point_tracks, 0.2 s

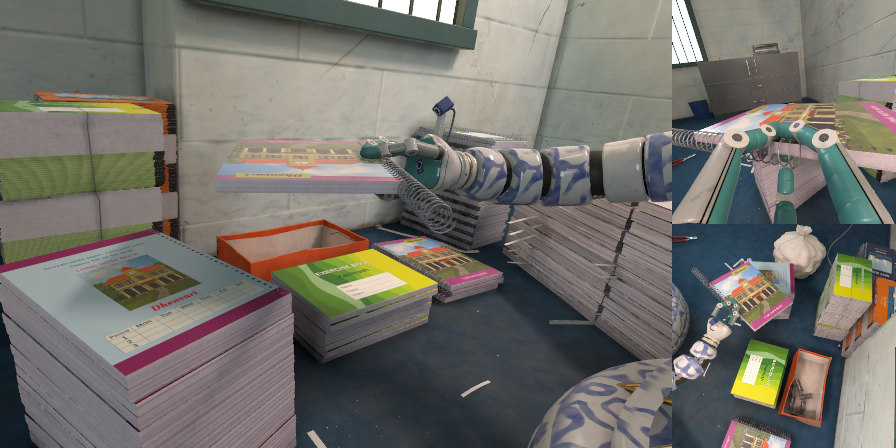R 44 -91 592, -87 -5 -49, -48 31 82, 7, tips 0 -10 147, 5 -3 143, -15 12 147. Camera 480, 9 -94 -33
0: (434.2, 166.6, 0.652)
1: (372.9, 151.8, 0.581)
2: (362.0, 160.6, 0.603)
3: (0.000, -0.010, 0.147)
4: (0.005, -0.003, 0.143)
5: (-0.015, 0.012, 0.147)

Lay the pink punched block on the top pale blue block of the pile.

0: (414.3, 158.0, 0.642)
1: (361.6, 140.8, 0.553)
2: (342.5, 154.9, 0.583)
3: (0.000, 0.015, 0.130)
4: (-0.020, -0.011, 0.124)
5: (0.013, -0.012, 0.126)
